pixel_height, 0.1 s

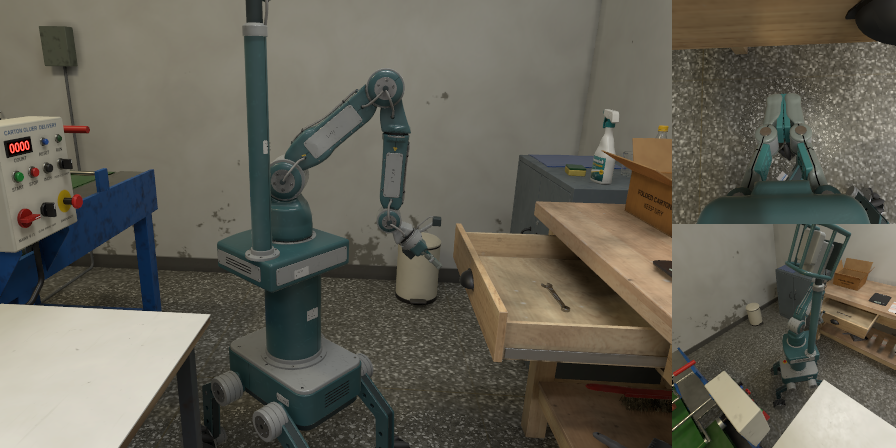R 302 540 1350, 73 68 -6, -7 0 -100, 0. Base. Camera 581, 0 30 95, 100 -1 0

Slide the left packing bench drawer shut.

R438264040 B500500500
